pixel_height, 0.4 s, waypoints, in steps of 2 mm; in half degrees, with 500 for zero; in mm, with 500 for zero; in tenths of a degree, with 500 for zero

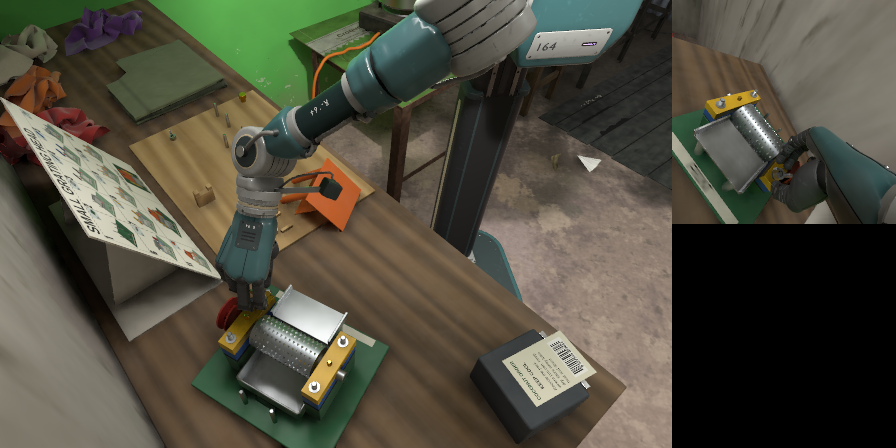R -128 633 391, -6 100 -1, -23 -2 -97, 22, tips 15 28 124, 23 65 125, 6 65 125, -10 41 62, -22 40 56. Base. Camera 1556, -1 77 64, 100 2 0

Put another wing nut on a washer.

R259282474500500500501t501500500i500500500m500500500r500500503l500500502 B500500500
